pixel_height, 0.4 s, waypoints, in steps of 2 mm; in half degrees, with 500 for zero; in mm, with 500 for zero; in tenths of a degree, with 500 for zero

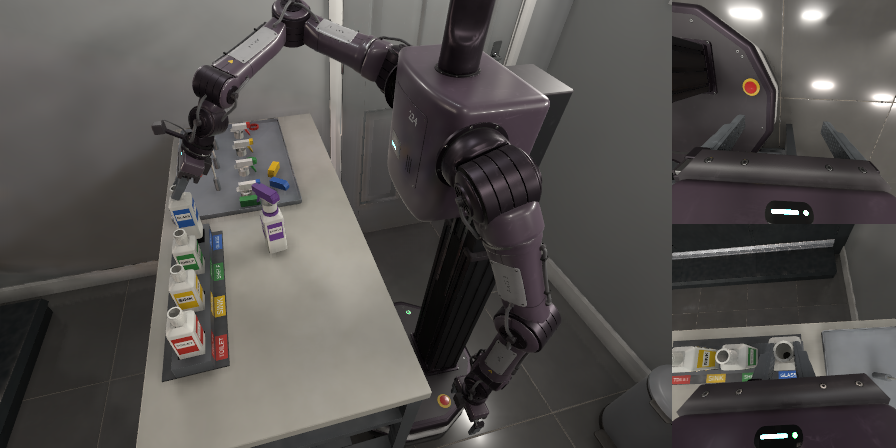R -396 570 718, -54 83 -16, -28 0 96, 25. L 383 1180 419, 1 100 1, 20 0 -98, 110. Base. Camera 1625, 0 69 72, 100 0 0

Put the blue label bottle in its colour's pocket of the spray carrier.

R176189528500500500476 L462409223 B500500500
